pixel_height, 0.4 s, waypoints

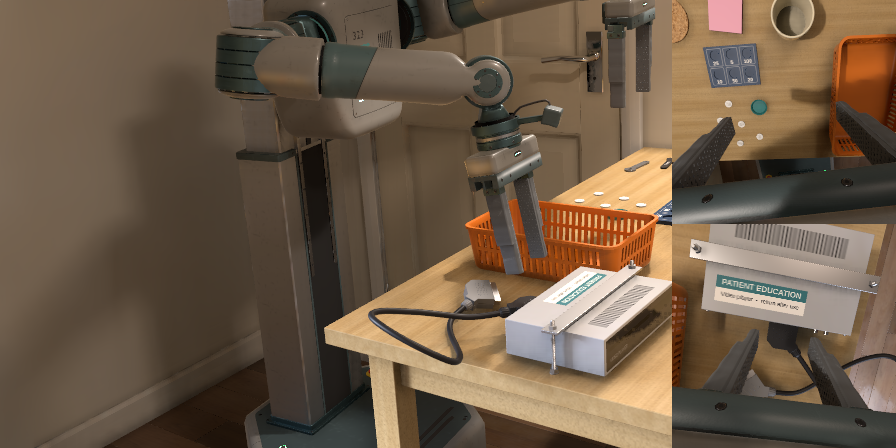R 225 483 1295, 15 98 -12, -62 0 -78, 62. L 487 334 1669, 0 100 0, -56 0 -83, 128. Camera 594, -3 30 95, 99 10 0

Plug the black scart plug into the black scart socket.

R521229151505500506500 L630092259500500500500
